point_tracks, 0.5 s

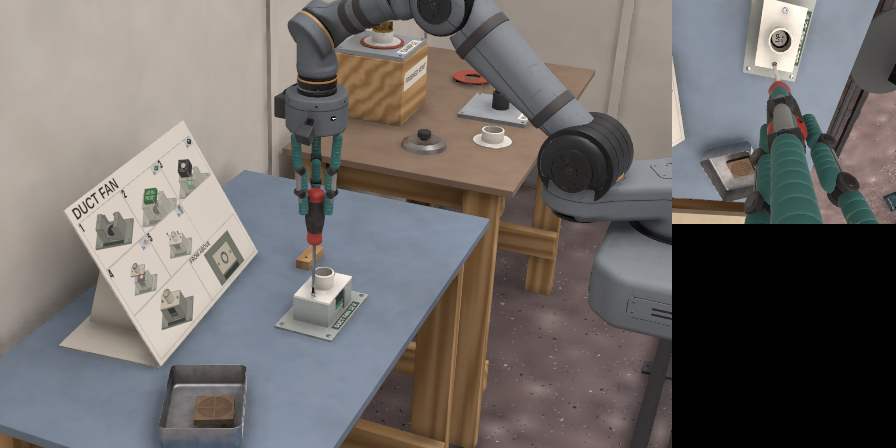R -33 -34 1687, -2 89 46, 85 -23 47, 31. Base. Camera 1792, 2 -89 -45
0: (315.6, 135.5, 1.632)
1: (301.7, 205.6, 1.675)
2: (328.1, 199.0, 1.699)
base: (0.000, 0.000, 0.000)

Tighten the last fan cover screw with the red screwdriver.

0: (313.5, 137.0, 1.632)
1: (307.7, 202.1, 1.692)
2: (317.6, 205.3, 1.682)
